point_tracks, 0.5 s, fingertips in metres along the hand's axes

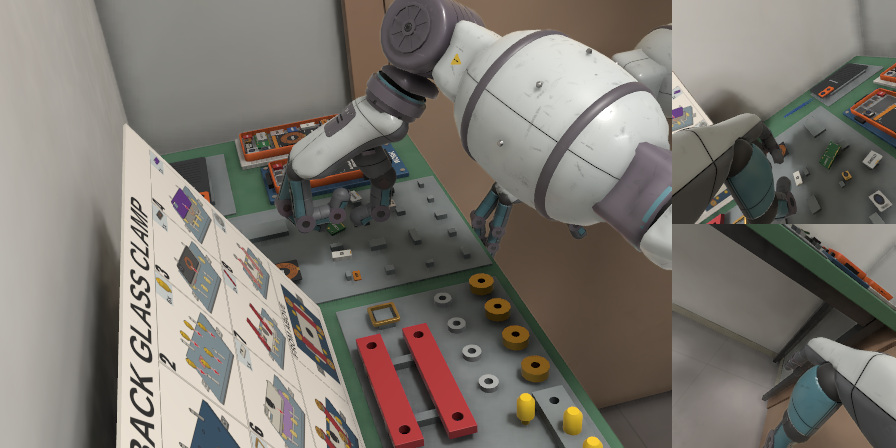R 308 22 1262, 20 81 54, -98 19 8, 119, tips 21 -14 152, 30 130 154, 6 130 154. L 5 7 935, 11 84 54, 98 -17 7, 12, tips 24 -35 133, 26 -81 135, 8 -54 93. Base. Camera 1407, -11 -84 -54
0: (525.4, 172.4, 1.197)
1: (575.5, 228.6, 1.257)
2: (487.3, 245.7, 1.267)
3 thumb: (0.021, -0.014, 0.152)
4 index: (0.030, 0.130, 0.154)
5 middle: (0.006, 0.130, 0.154)
10: (327.7, 136.6, 0.871)
11: (352.9, 226.3, 0.936)
12: (325.8, 231.1, 0.934)
13 thumb: (0.024, -0.035, 0.133)
14 index: (0.026, -0.081, 0.135)
15 middle: (0.008, -0.054, 0.093)
base: (0.000, 0.000, 0.000)

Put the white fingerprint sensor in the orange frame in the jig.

0: (525.4, 172.5, 1.197)
1: (575.5, 228.6, 1.257)
2: (487.3, 245.8, 1.267)
5 middle: (0.006, 0.130, 0.155)
10: (328.0, 142.2, 0.874)
11: (352.7, 231.4, 0.939)
12: (326.4, 236.0, 0.937)
14 index: (0.026, -0.081, 0.134)
15 middle: (0.008, -0.054, 0.094)
